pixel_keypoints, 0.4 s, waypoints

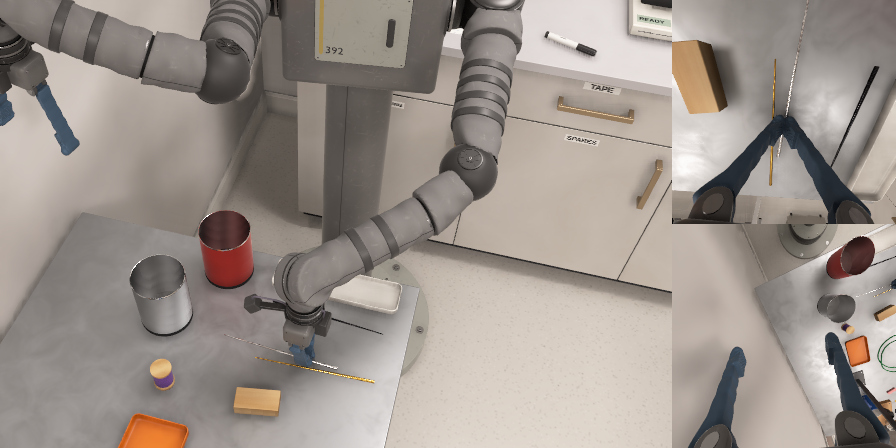R -494 -155 1244, -3 64 77, 88 38 -28, 124. L -59 249 1418, -3 64 77, 31 -73 61, 0. Camera 1267, 3 -64 -77

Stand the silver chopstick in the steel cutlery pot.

R181274500 L502650500502692501498710499
